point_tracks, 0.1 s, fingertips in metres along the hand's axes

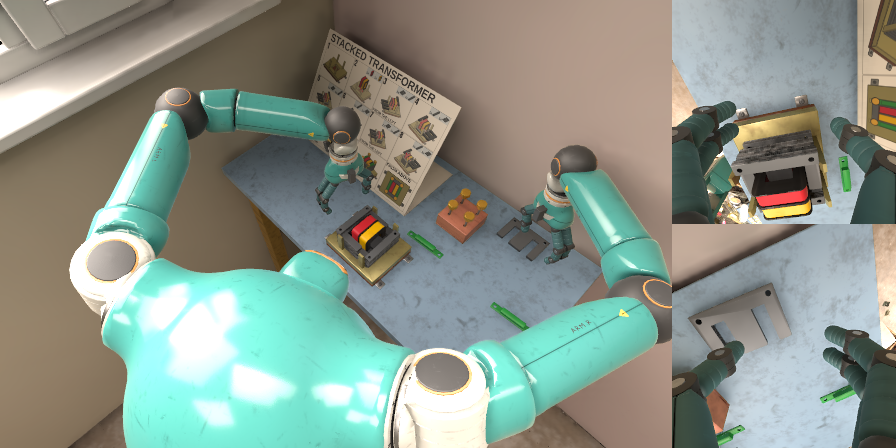R 460 40 960, 10 64 77, 38 69 -62, 76, tips 0 -47 146, 12 46 147, -12 46 147. L 24 -64 1022, 5 55 84, 90 -39 21, 89, tips 0 54 146, 12 -53 147, -12 -52 146. Base. Camera 916, -6 -54 -84
0: (554.1, 205.2, 0.868)
1: (524.3, 225.9, 0.989)
2: (552.9, 256.3, 0.930)
3 thumb: (0.000, -0.047, 0.146)
4 index: (0.012, 0.046, 0.147)
5 middle: (-0.012, 0.046, 0.147)
10: (343.2, 163.4, 0.922)
11: (364.8, 188.0, 1.033)
12: (324.5, 205.3, 1.011)
13 thumb: (0.000, 0.054, 0.146)
14 index: (0.012, -0.053, 0.147)
15 middle: (-0.012, -0.052, 0.146)
base: (0.000, 0.000, 0.000)

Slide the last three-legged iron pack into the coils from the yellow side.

0: (556.3, 204.1, 0.871)
1: (527.1, 225.3, 0.992)
2: (555.0, 255.7, 0.931)
10: (332.6, 165.7, 0.934)
11: (356.1, 190.5, 1.043)
12: (314.8, 205.6, 1.026)
13 thumb: (0.000, 0.053, 0.146)
15 middle: (-0.012, -0.053, 0.147)
